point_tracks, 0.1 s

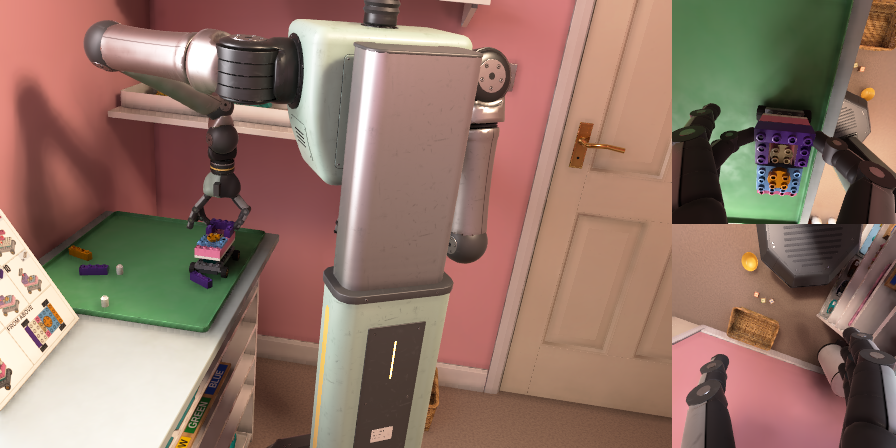R 81 16 1569, -9 92 39, -94 6 -34, 126, tips 0 -75 145, 23 74 147, 0 74 147, -23 74 147. L -295 0 1501, -9 89 44, 99 13 -6, 57, tips 0 38 138, 23 -78 145, 0 -36 140, -23 -77 145. Base. Camera 716, 9 -92 -39
0: (369.7, 187.2, 1.523)
1: (389.2, 227.2, 1.594)
2: (339.6, 230.4, 1.545)
3: (0.000, -0.075, 0.145)
4: (0.023, 0.074, 0.147)
5: (0.000, 0.074, 0.147)
6: (-0.023, 0.074, 0.147)
10: (221.4, 180.2, 1.448)
11: (235.8, 224.9, 1.499)
12: (206.8, 221.1, 1.503)
13: (0.000, 0.038, 0.138)
14: (0.023, -0.078, 0.145)
15: (0.000, -0.036, 0.140)
16: (-0.023, -0.077, 0.145)
base: (0.000, 0.000, 0.000)

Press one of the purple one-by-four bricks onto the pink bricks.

0: (369.8, 187.1, 1.522)
1: (389.3, 227.2, 1.594)
2: (339.7, 230.3, 1.545)
10: (221.3, 179.4, 1.447)
11: (232.9, 223.8, 1.498)
12: (209.7, 220.8, 1.502)
13: (0.000, 0.015, 0.131)
15: (0.000, -0.001, 0.128)
16: (-0.023, -0.078, 0.145)
